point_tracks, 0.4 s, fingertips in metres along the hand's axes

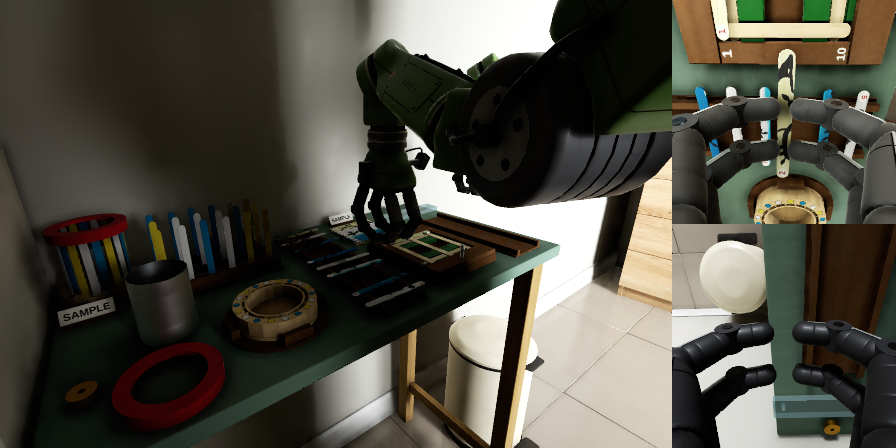R 330 -68 798, 4 95 32, -83 21 -51, 12, tips 18 -14 131, 18 14 130, -18 14 131, -18 -14 130. L 81 25 577, 2 94 35, 53 28 -80, 6, tips 18 11 130, 18 -10 131, -18 -11 131, -18 11 131. Base. Camera 280, -4 -94 -33
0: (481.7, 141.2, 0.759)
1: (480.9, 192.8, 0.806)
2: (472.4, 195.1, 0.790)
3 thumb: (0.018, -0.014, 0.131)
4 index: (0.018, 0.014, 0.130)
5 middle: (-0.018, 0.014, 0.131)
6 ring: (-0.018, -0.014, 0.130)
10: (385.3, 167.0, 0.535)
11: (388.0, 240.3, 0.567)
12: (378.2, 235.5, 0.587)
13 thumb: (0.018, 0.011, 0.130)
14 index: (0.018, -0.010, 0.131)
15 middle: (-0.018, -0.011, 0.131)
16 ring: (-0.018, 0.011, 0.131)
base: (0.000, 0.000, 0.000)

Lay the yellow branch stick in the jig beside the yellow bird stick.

0: (481.6, 141.3, 0.760)
1: (480.8, 192.9, 0.806)
2: (472.3, 195.2, 0.790)
3 thumb: (0.018, -0.014, 0.130)
4 index: (0.018, 0.013, 0.130)
5 middle: (-0.018, 0.014, 0.130)
10: (417.5, 158.9, 0.593)
11: (414.2, 224.2, 0.634)
12: (406.6, 220.6, 0.649)
13 thumb: (0.018, 0.009, 0.129)
14 index: (0.018, -0.006, 0.128)
15 middle: (-0.018, -0.006, 0.128)
16 ring: (-0.018, 0.006, 0.128)
